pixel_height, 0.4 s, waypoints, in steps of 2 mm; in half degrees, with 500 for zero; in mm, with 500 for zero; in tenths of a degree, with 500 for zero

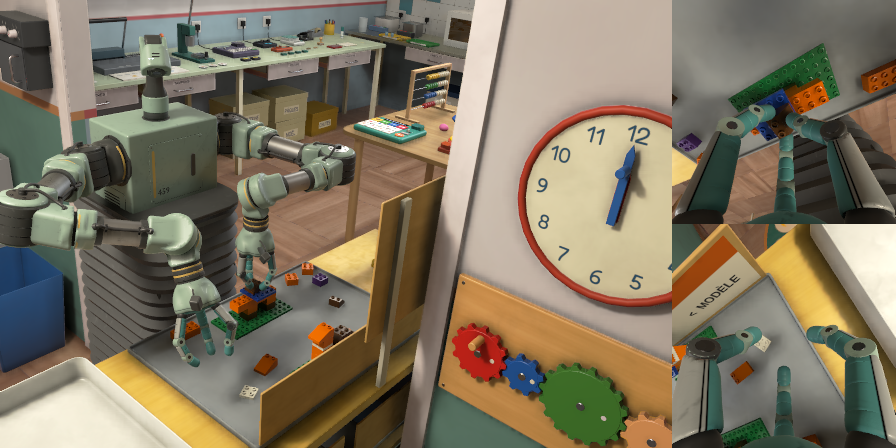R -183 790 1010, 33 88 -35, -90 40 17, 59, tips 0 -37 147, 33 19 147, -33 19 147. L -136 815 1327, -1 100 0, -63 -1 -78, 22, tips 0 11 147, 21 -8 150, -22 -9 151. Base. Camera 1723, 4 44 90, 100 -8 0

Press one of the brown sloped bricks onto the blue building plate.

R210351467501500500499t500500500i500500500m500500501 L253285448501500499484t500500500i486502496m514503495 B500500500
